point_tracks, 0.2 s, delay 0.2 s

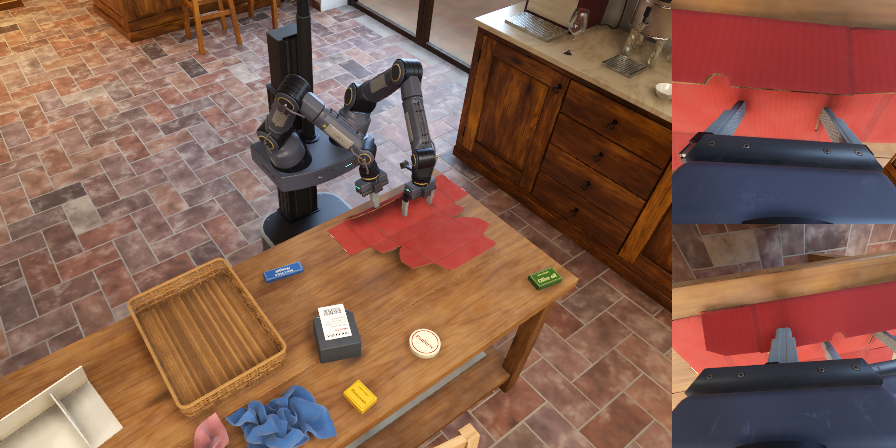R 144 -75 1926, 20 74 64, 83 -47 30, 0. L 303 -66 1971, 1 71 70, 83 -40 39, 109. Base. Camera 2112, 0 -71 -71
0: (369.6, 176.1, 1.849)
1: (372.5, 203.8, 1.923)
2: (376.9, 201.2, 1.929)
10: (419.6, 180.6, 1.886)
11: (429.4, 198.7, 1.996)
12: (402.7, 212.1, 1.945)
base: (0.000, 0.000, 0.000)

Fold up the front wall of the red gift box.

0: (372.1, 184.2, 1.851)
1: (374.7, 210.7, 1.929)
2: (379.1, 208.1, 1.934)
10: (419.6, 179.7, 1.885)
11: (429.4, 198.0, 1.995)
12: (402.4, 211.0, 1.945)
